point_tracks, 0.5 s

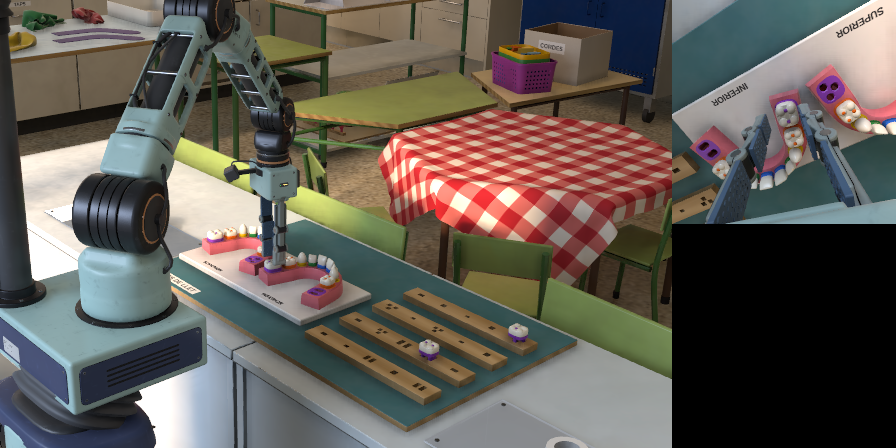R -124 51 1993, -2 93 37, -48 -33 81, 38. Base. Camera 882, 2 -93 -37
0: (272.1, 192.1, 1.949)
1: (279.0, 254.1, 1.970)
2: (266.2, 243.8, 2.017)
base: (0.000, 0.000, 0.000)

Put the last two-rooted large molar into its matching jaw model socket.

0: (306.3, 195.1, 1.880)
1: (308.8, 260.1, 1.897)
2: (302.5, 247.9, 1.951)
